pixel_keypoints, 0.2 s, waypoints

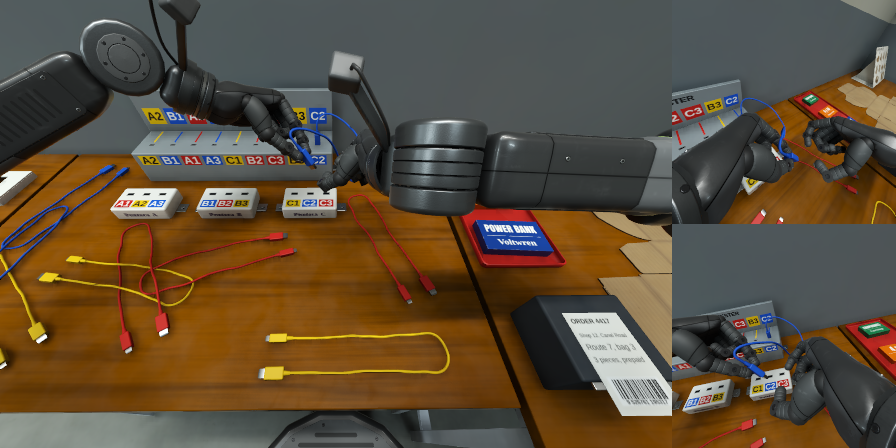R -9 -84 404, -64 23 73, 42 -70 58, 15, tips 17 25 107, 17 68 107, 7 43 74, -10 40 66, -22 39 59. L -58 -118 397, 63 70 33, -42 66 -62, 0, tips 13 -37 125, 18 -55 126, 6 -45 62, -10 -43 56, -22 -42 51. Base. Head 0 36. Camera 422, 0 -64 -77

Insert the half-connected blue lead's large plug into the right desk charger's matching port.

R561365499494431494505410501t500499500i500500500m500500500r500500500l500500500 L403243422459362456464355460t502487496i501514495m500500500r500501500l500500500 B500500500 E499500
